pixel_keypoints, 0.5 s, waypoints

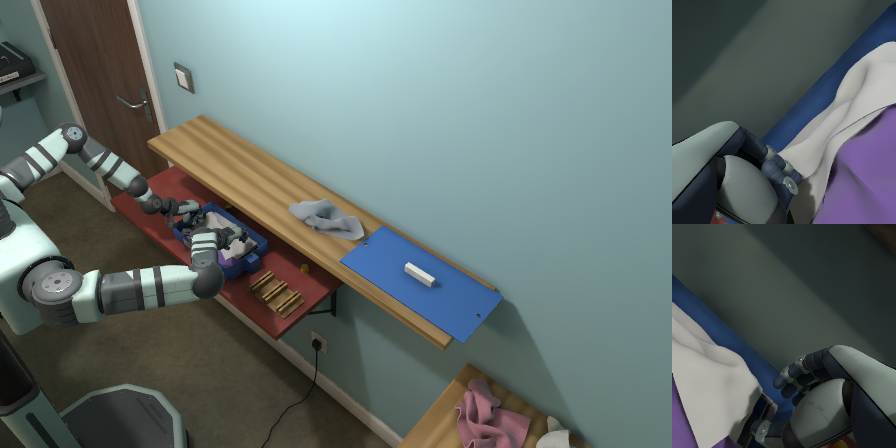R -326 58 1703, 0 48 88, 63 -68 37, 34, tips 13 16 104, 18 62 105, 4 63 106, -11 63 102. L -467 -5 1835, 22 66 72, -67 64 -37, 0, tips 18 -37 68, 14 -41 104, 5 -37 63, -8 -34 56. Base. Camera 2116, 1 -73 -69

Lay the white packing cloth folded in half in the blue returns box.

R390499500392532501402519499t500500500i500501500m500500500r500500500 L351442490363482491368477491t500500500i500500500m500500500r500500500 B500500500
